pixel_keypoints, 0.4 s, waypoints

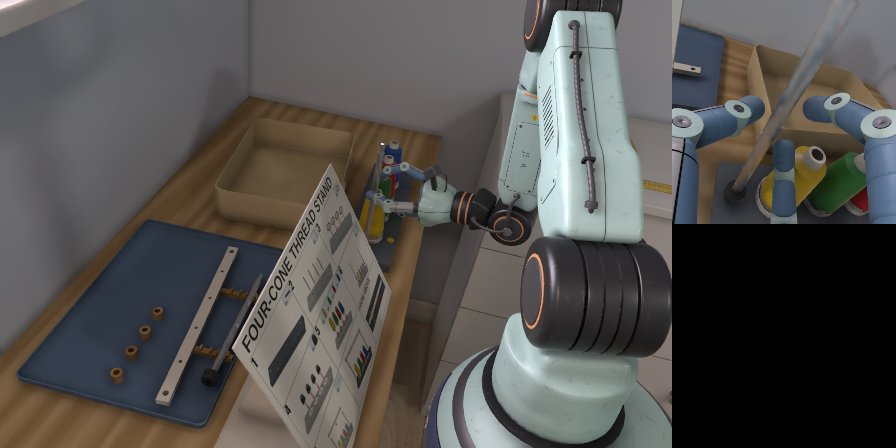R 82 -64 1028, -89 -22 41, 46 -42 78, 34, tips 0 -25 146, 21 12 146, -22 13 146. Base. Camera 751, 10 -78 -61

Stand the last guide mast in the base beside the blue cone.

R633449454565437460573424453t500505500i495497500m506497500 B500500500
